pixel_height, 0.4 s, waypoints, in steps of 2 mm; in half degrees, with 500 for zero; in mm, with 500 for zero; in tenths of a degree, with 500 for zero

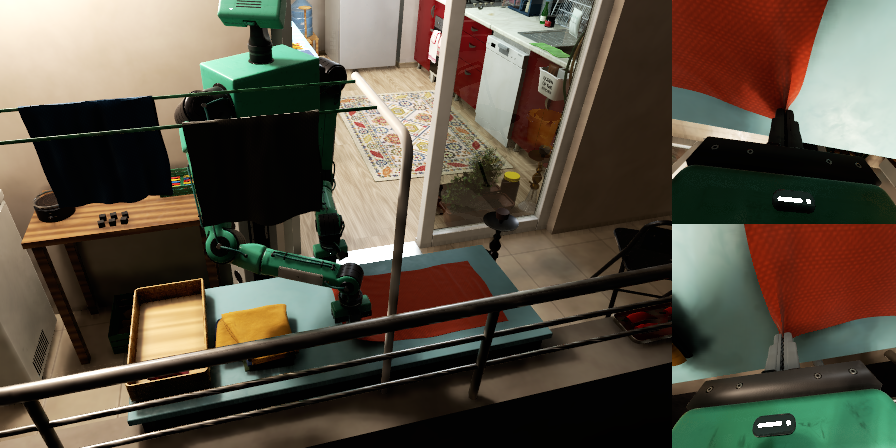R 57 1155 1061, 6 100 -6, 97 -4 26, 2. L -7 1156 1342, 5 100 2, -97 5 -25, 2. Base. Camera 2013, 0 58 82, 100 -1 0

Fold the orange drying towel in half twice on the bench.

R351332430500500500499 L331271429500500500499 B500500500
